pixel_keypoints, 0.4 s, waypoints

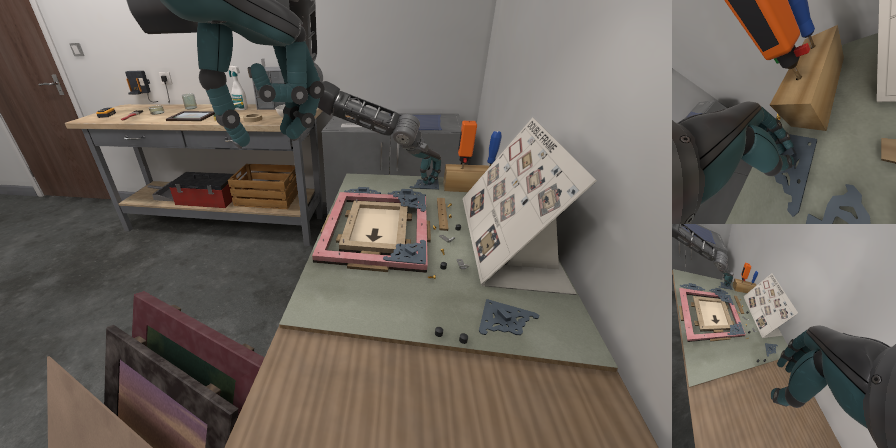R -68 -93 340, 5 86 52, 88 -28 38, 34, tips 15 22 124, 24 71 125, 6 71 125, -10 40 66. L 326 -155 1237, 5 86 51, -84 31 -44, 7, tips 15 -35 124, 24 -57 125, 7 -57 125, -10 -40 61. Base. Camera 1392, -5 -85 -52

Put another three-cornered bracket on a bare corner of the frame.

R407137500404362503453349497t500500500i500500500r500500500 L593381494589432496591430492t501484495i499506498m499507496r500499496 B500500500
